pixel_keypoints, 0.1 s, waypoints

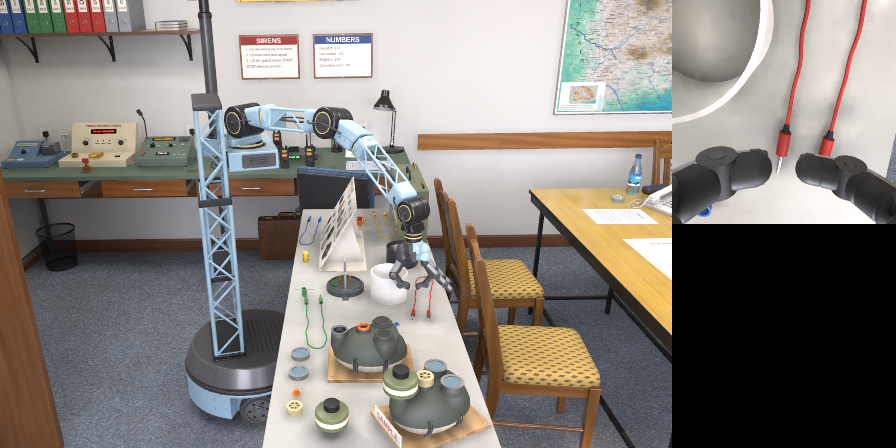R 263 219 2001, 4 95 31, 100 -1 -8, 16, tips 0 -21 158, 30 122 159, 0 18 160, -30 122 159. Camera 1024, -2 -93 -36

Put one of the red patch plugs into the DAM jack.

R575552504569601504583601504t500500500i500503497m500501500r500503497
